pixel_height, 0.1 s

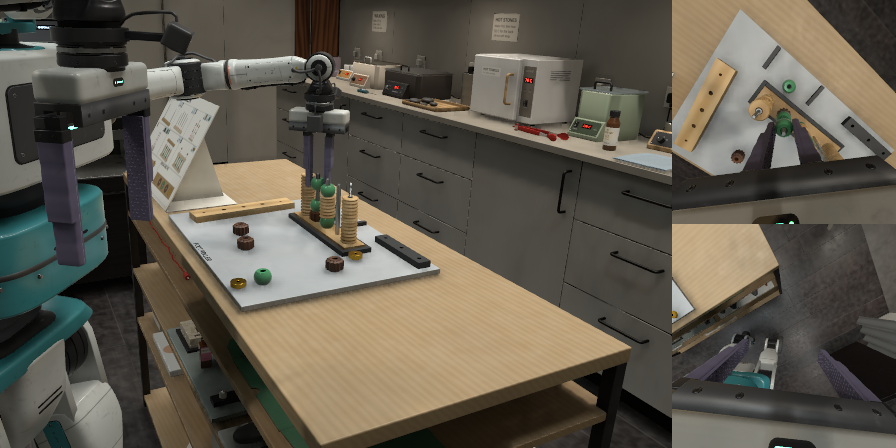R -231 219 607, 0 100 0, -18 0 -98, 128. L -31 368 1377, 0 100 0, 97 0 -26, 32. Base. Camera 493, 1 32 95, 100 -3 0

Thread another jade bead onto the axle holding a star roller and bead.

R108228274 L317188106500500500468 B500500500
